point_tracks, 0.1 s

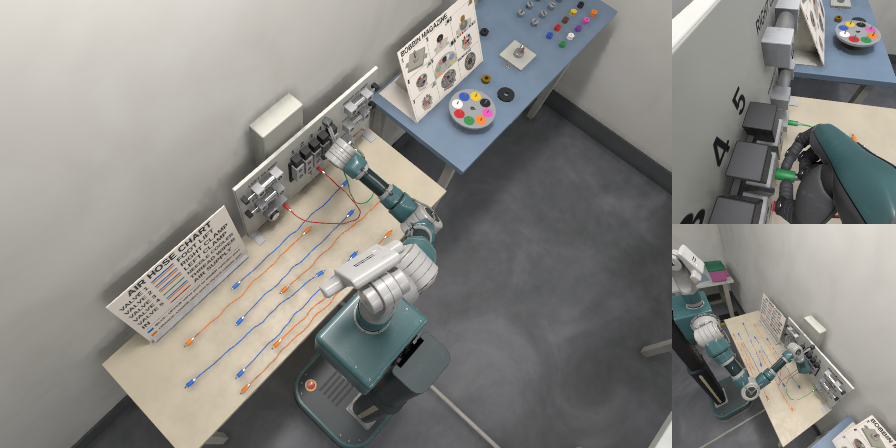R -28 -233 1733, -57 12 81, 73 -38 57, 2, tips 13 35 106, 19 58 108, 7 45 63, -10 43 56, -22 42 51. Base. Camera 1702, 4 -39 -92
0: (348.1, 143.9, 1.635)
1: (324.2, 153.7, 1.727)
2: (329.1, 151.7, 1.739)
3: (0.013, 0.035, 0.106)
4: (0.019, 0.058, 0.108)
5: (0.007, 0.045, 0.063)
6: (-0.010, 0.043, 0.056)
7: (-0.022, 0.042, 0.051)
base: (0.000, 0.000, 0.000)

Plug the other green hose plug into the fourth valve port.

0: (348.6, 143.6, 1.637)
1: (324.1, 154.0, 1.726)
2: (329.5, 151.5, 1.740)
3: (0.013, 0.032, 0.107)
4: (0.018, 0.060, 0.108)
7: (-0.021, 0.042, 0.051)
